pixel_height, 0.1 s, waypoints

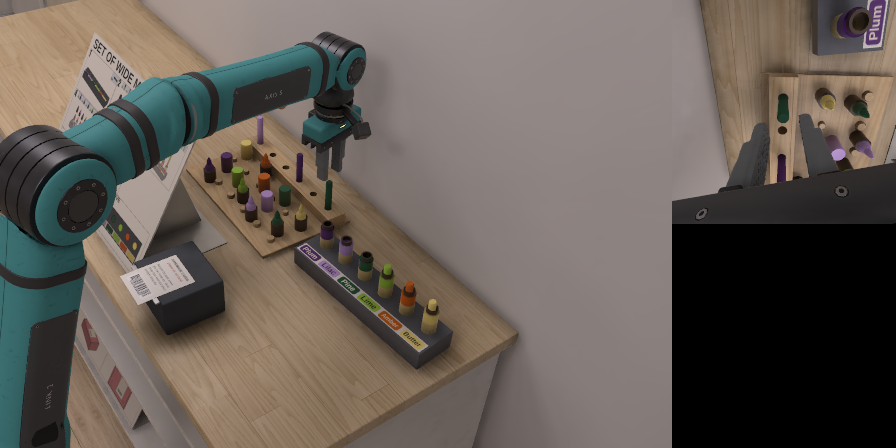R 29 842 1140, 0 100 0, -65 0 -76, 30. Base. Camera 971, 3 65 76, 100 -5 0

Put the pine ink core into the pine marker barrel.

R328180100500500499500 B500500500
